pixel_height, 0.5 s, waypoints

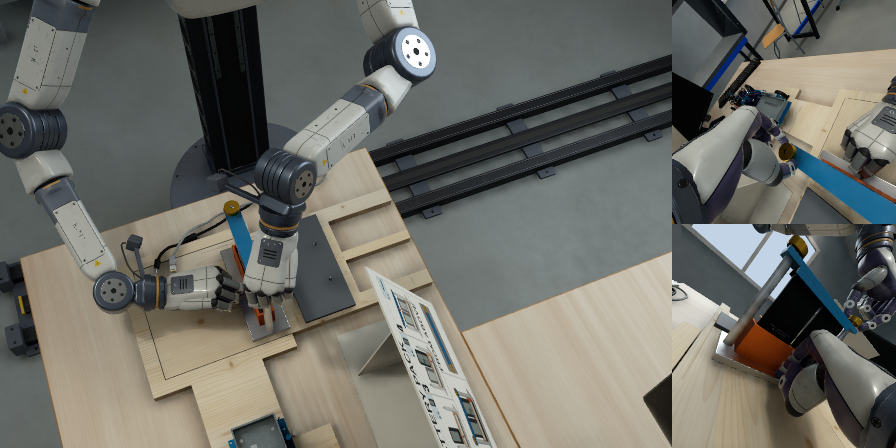R -153 1302 587, 66 75 7, 75 -66 9, 0, tips 21 44 80, 17 48 124, 6 44 74, -10 40 66, -23 39 60. L -92 1145 518, 0 100 0, 22 0 98, 13, tips 15 -26 124, 16 -64 124, 6 -44 70, -10 -42 62, -22 -41 56. Camera 1340, 2 87 49, 100 -2 0

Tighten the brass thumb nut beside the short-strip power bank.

R236294026500500502500t500500500i503485493m500500500r500500500l500500500 L263292193500500500487t497478495i504521494m500500500r500500499l500500500
